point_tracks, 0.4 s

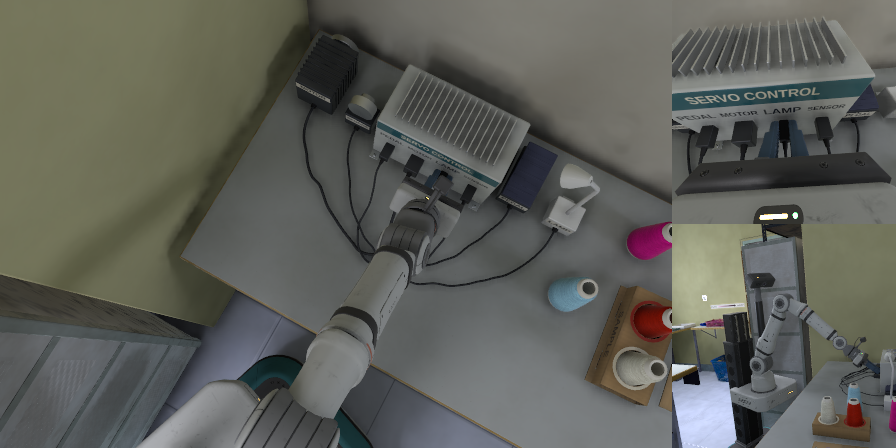R 191 -80 1087, 39 -54 75, 88 47 -12, 13. Base. Camera 1120, 0 -22 -98
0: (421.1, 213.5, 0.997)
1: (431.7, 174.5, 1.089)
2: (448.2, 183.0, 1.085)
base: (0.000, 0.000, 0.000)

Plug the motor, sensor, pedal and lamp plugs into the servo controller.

0: (421.4, 213.5, 0.997)
1: (428.6, 172.1, 1.089)
2: (452.6, 184.4, 1.083)
